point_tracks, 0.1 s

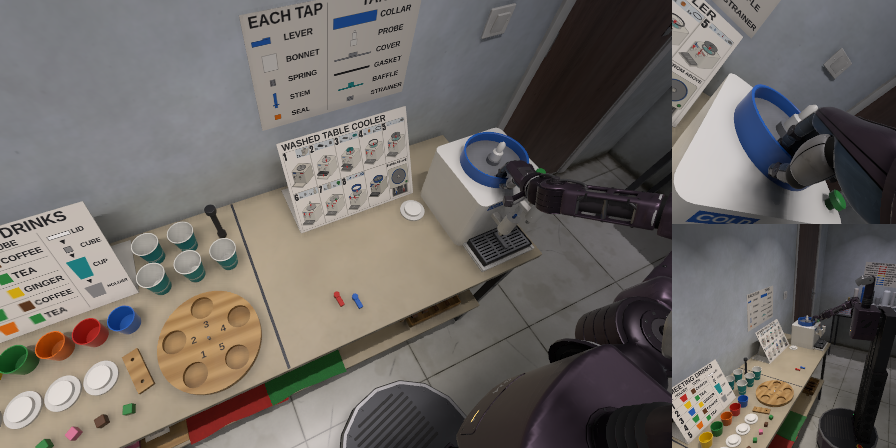R 452 -116 959, -1 21 98, -7 -97 21, 4, tips 12 31 105, 20 47 106, 5 46 106, -9 36 47, -18 35 43. Base. Camera 988, 2 -53 -85
0: (524.7, 163.9, 0.841)
1: (501.6, 184.6, 0.956)
2: (500.1, 176.3, 0.961)
3: (0.012, 0.031, 0.105)
4: (0.020, 0.047, 0.106)
5: (0.005, 0.046, 0.106)
6: (-0.009, 0.036, 0.047)
7: (-0.018, 0.035, 0.043)
base: (0.000, 0.000, 0.000)

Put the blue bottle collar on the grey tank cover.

0: (524.6, 164.1, 0.842)
1: (501.9, 186.5, 0.956)
2: (499.8, 174.9, 0.963)
3: (0.012, 0.025, 0.104)
4: (0.020, 0.054, 0.106)
5: (0.005, 0.053, 0.106)
6: (-0.009, 0.035, 0.047)
